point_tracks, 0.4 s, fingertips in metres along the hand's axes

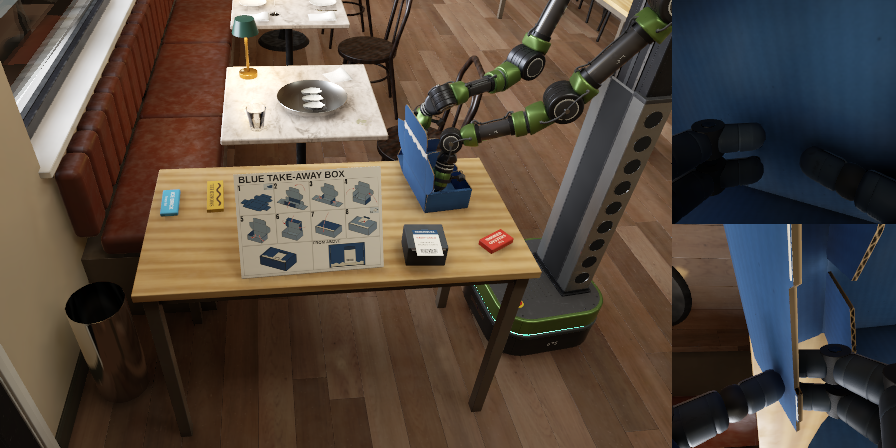R 272 -286 2037, -31 80 52, 24 59 -77, 0, tips 0 -8 126, 12 7 129, -12 9 130. L 329 -112 1950, -15 40 90, -7 91 -41, 20, tips 0 18 127, 12 -19 131, -12 -19 130. Base. Camera 1173, 3 -76 -65
0: (422.3, 115.4, 1.975)
1: (408.5, 143.5, 2.045)
2: (410.4, 146.2, 2.030)
3 thumb: (0.000, -0.008, 0.126)
4 index: (0.012, 0.007, 0.129)
5 middle: (-0.012, 0.009, 0.130)
10: (439.9, 174.5, 1.841)
11: (428.9, 196.0, 1.941)
12: (428.8, 185.9, 1.958)
13 thumb: (0.000, 0.018, 0.127)
14 index: (0.012, -0.019, 0.131)
15 middle: (-0.012, -0.019, 0.130)
base: (0.000, 0.000, 0.000)

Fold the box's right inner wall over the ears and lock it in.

0: (418.8, 105.0, 2.003)
1: (405.1, 135.1, 2.056)
2: (408.4, 137.5, 2.032)
3 thumb: (0.000, -0.014, 0.126)
4 index: (0.012, 0.012, 0.130)
5 middle: (-0.012, 0.015, 0.131)
10: (440.0, 177.9, 1.849)
11: (429.1, 202.0, 1.945)
12: (429.1, 185.4, 1.971)
13 thumb: (0.000, 0.043, 0.137)
14 index: (0.012, -0.020, 0.130)
15 middle: (-0.012, -0.020, 0.130)
